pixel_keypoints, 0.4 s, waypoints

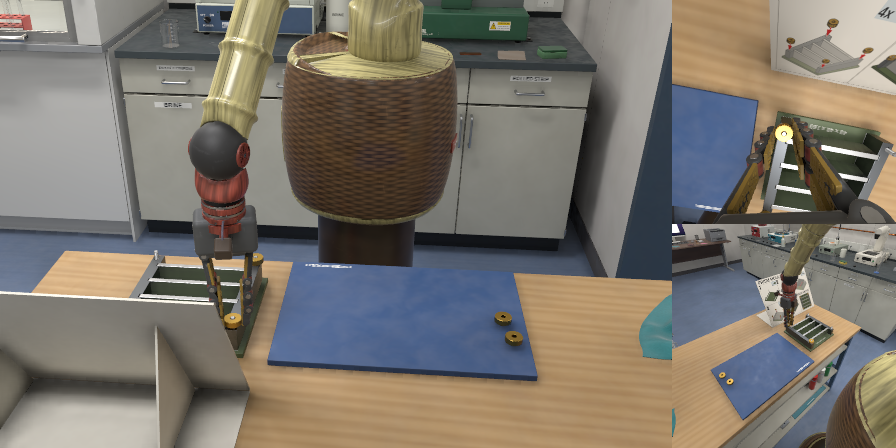R -164 141 1153, 0 88 48, -99 7 -13, 26. Base. Camera 749, 0 -88 -48

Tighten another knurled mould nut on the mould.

R391534500415628501379633500 B500500500
